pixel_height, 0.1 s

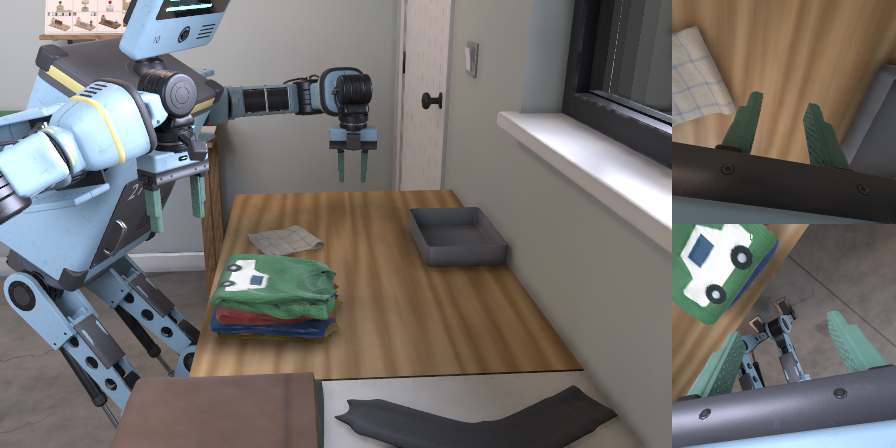R -266 382 1024, -1 100 0, -59 -1 -81, 79. L 38 456 1501, -1 100 0, 100 1 0, 40. Base. Camera 602, 0 36 93, 100 0 0

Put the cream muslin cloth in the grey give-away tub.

R177216221 L351176147500500500500 B511502478
